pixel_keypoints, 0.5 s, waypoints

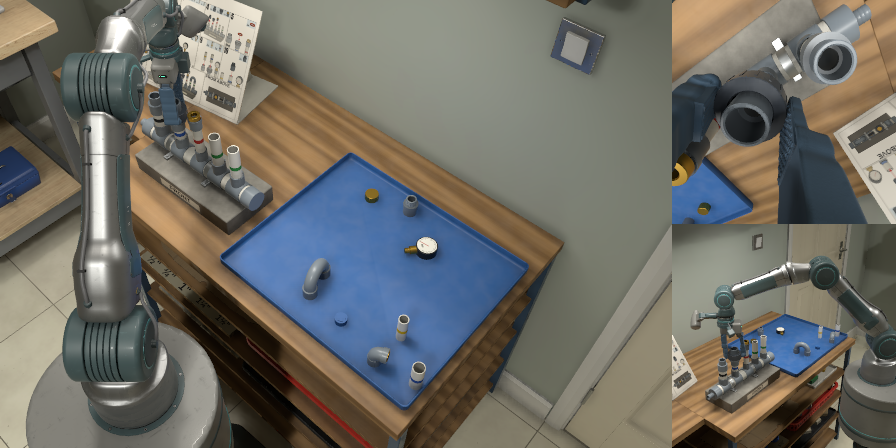R -366 -276 1517, -2 64 77, 0 -77 64, 53. Base. Camera 1209, 1 -63 -78

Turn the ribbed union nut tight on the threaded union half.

R340265499338338506361319494 B500500500
